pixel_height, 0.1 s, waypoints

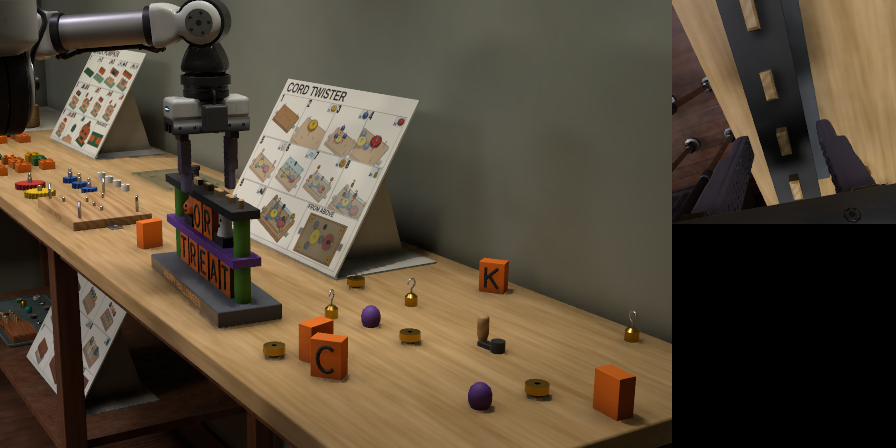R -180 270 1390, 0 100 1, 90 0 44, 53. Base. Camera 434, 0 23 97, 100 0 0

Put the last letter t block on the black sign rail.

R205163189499500500500 B500500500
